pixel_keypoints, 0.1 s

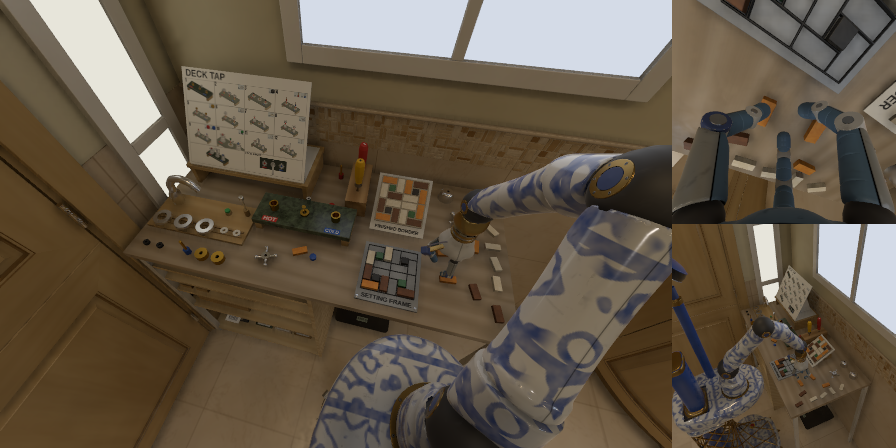R 305 115 793, 0 60 80, 22 -78 59, 37, tips 0 -26 147, 23 13 147, -23 13 147. Base. Camera 751, 0 -60 -80

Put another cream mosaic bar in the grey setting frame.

R644532486627578490626556485t500500500i500500501m500500500 B500500500
